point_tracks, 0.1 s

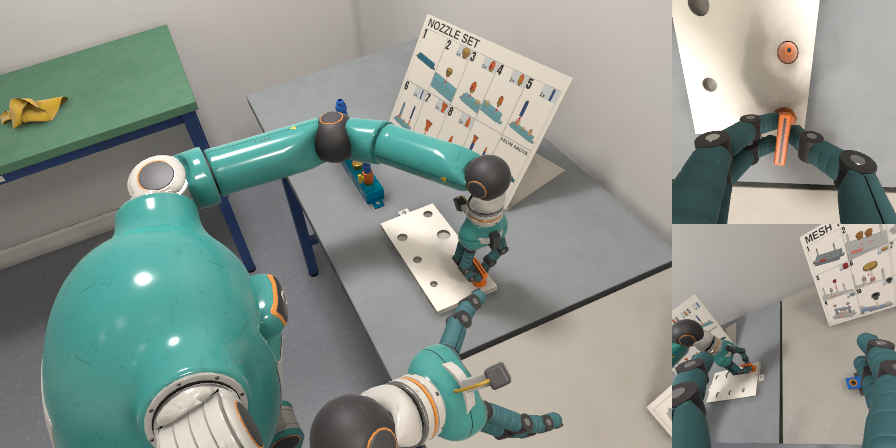R 190 150 594, 75 -11 65, 40 86 -31, 126, tips 0 -75 146, 12 74 147, -12 74 147. L 274 85 1021, 14 68 72, 92 -36 15, 3, tips 0 10 144, 12 -10 146, -12 -12 146. Base. Camera 885, -14 -68 -72
0: (438.9, 394.0, 0.516)
1: (474.8, 299.2, 0.617)
2: (540.9, 423.7, 0.571)
3: (0.000, -0.075, 0.146)
4: (0.012, 0.074, 0.147)
5: (-0.012, 0.074, 0.147)
10: (482.4, 225.0, 0.935)
11: (484.3, 265.4, 1.023)
12: (473.5, 269.9, 1.020)
13: (0.000, 0.010, 0.144)
14: (0.012, -0.010, 0.146)
15: (-0.012, -0.012, 0.146)
base: (0.000, 0.000, 0.000)

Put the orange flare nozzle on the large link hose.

0: (439.0, 394.0, 0.516)
1: (474.9, 299.2, 0.617)
2: (540.9, 423.6, 0.572)
10: (482.6, 222.2, 0.930)
11: (483.8, 263.3, 1.018)
12: (474.5, 267.2, 1.015)
13: (0.000, -0.020, 0.125)
14: (0.012, 0.016, 0.132)
15: (-0.012, 0.012, 0.134)
